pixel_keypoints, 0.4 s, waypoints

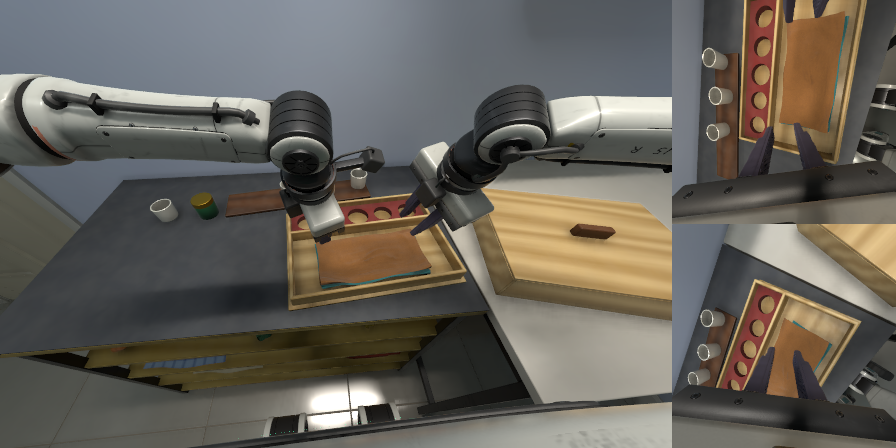R 162 -6 477, -8 38 92, 42 85 -31, 34. L -32 9 462, 1 38 93, 39 85 -35, 37. Base. Camera 472, 0 -67 -74

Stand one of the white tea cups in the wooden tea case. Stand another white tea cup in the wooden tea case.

R568407656540437621563462634 L448412680474469643454442641
